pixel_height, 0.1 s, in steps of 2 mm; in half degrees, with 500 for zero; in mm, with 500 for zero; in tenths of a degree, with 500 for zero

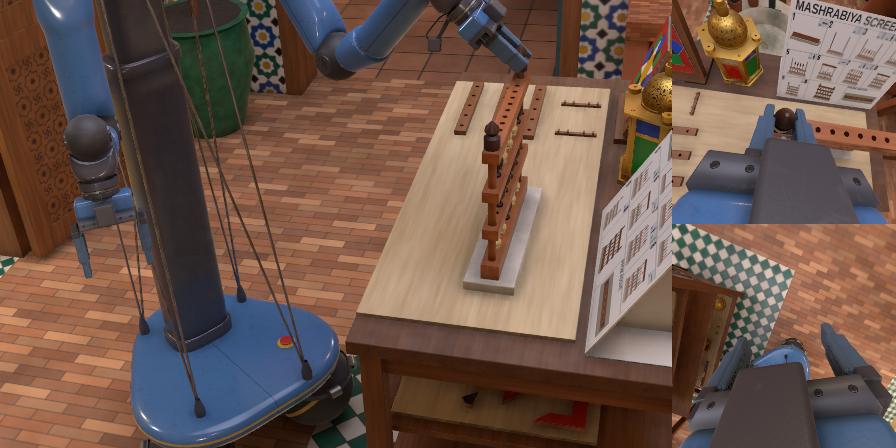R -453 923 1309, 8 96 -28, -96 0 -27, 94. L 272 724 1575, 70 67 -25, -33 -1 -95, 26. Base. Camera 1890, -5 55 83, 100 8 0

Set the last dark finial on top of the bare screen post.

R117262484 L519064578500500500474 B500500500
